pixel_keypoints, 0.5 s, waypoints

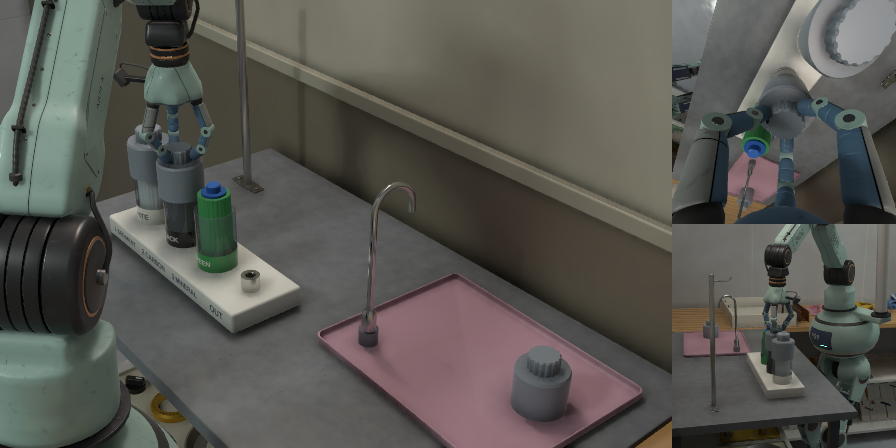R -253 -119 1485, 1 88 48, 74 -33 59, 36, tips 0 -25 146, 27 9 146, -19 15 145. Base. Camera 1647, 0 -87 -49

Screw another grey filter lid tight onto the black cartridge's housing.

R337282501331387513356389489t500531483i456492475m528470475 B500500500
